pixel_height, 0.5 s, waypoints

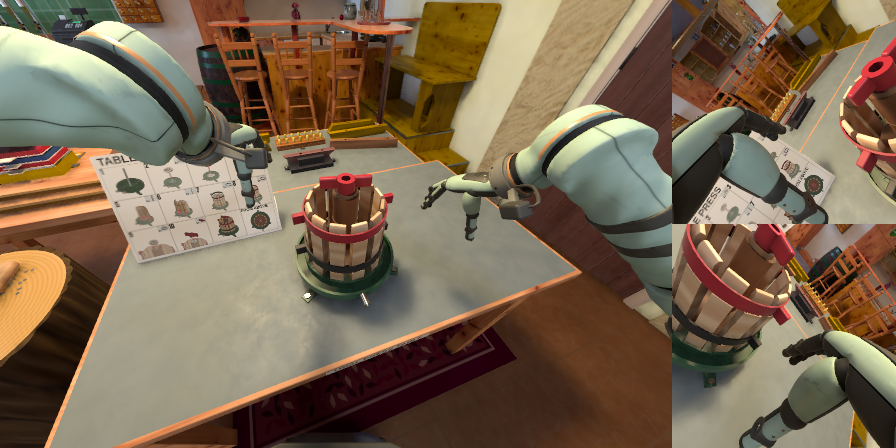R 207 295 304, 0 100 0, -51 0 86, 81, tips 13 -11 103, 20 89 104, 6 89 105. L -129 205 310, 1 98 21, -6 21 -98, 81, tips 13 11 103, 20 -87 105, 5 -90 105. Base. Head 0 32. Camera 516, -1 71 70, 100 1 0

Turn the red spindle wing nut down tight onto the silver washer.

done
